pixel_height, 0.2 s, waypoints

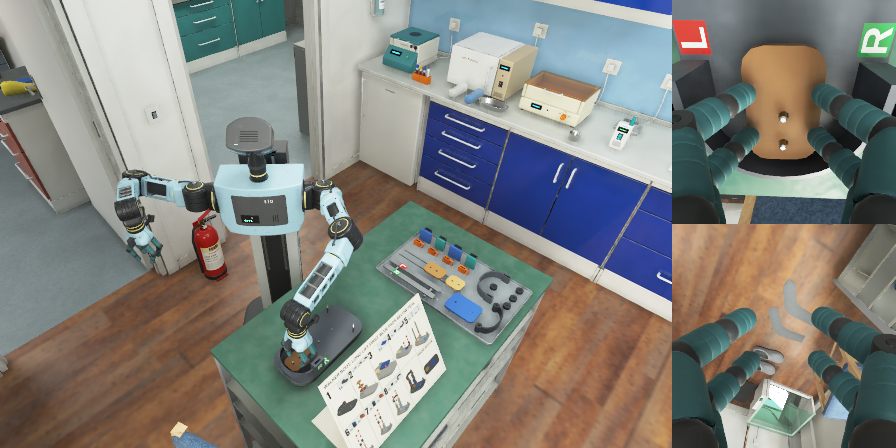R -683 1140 1095, 0 100 0, 97 0 -25, 37, tips 19 -26 131, 19 27 131, -19 27 131, -19 -27 131. L -123 1256 765, 0 100 1, 74 1 -67, 37, tips 19 26 131, 19 -27 131, -19 -27 131, -19 27 131. Base. Camera 1314, 0 67 74, 100 1 0

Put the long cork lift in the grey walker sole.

R147255174500499499501t500499500i500500500m500500500r500500500 L299355052500500500505t500505500i500496500m500496500r500505500 B500500500
